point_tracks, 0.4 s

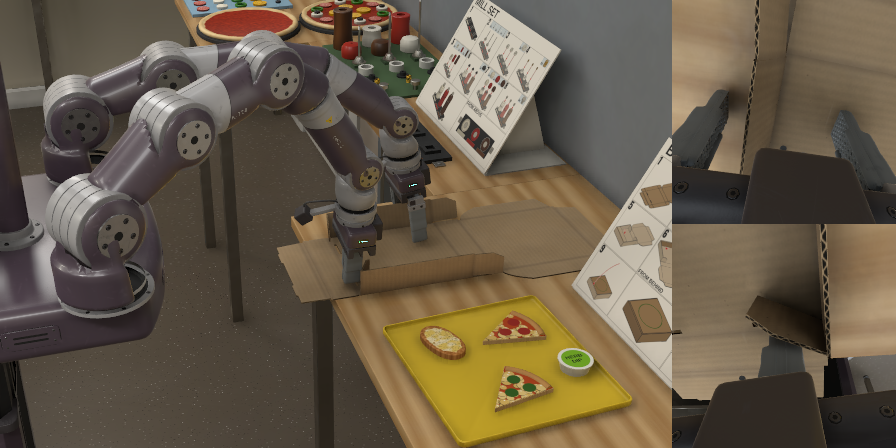R 27 88 1757, -4 81 59, 28 57 -77, 0. L 142 -5 1935, 14 83 53, 28 48 -83, 93. Base. Camera 1896, -1 -87 -49
0: (353.9, 217.6, 1.686)
1: (348.6, 270.1, 1.765)
2: (351.9, 277.1, 1.749)
10: (402.3, 166.5, 1.871)
11: (419.2, 235.2, 1.888)
12: (399.2, 206.6, 1.982)
base: (0.000, 0.000, 0.000)

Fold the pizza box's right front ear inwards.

0: (375.2, 211.8, 1.701)
1: (370.2, 266.1, 1.775)
2: (373.8, 272.6, 1.759)
10: (402.1, 173.2, 1.873)
11: (417.9, 241.7, 1.893)
12: (397.9, 211.4, 1.986)
base: (0.000, 0.000, 0.001)
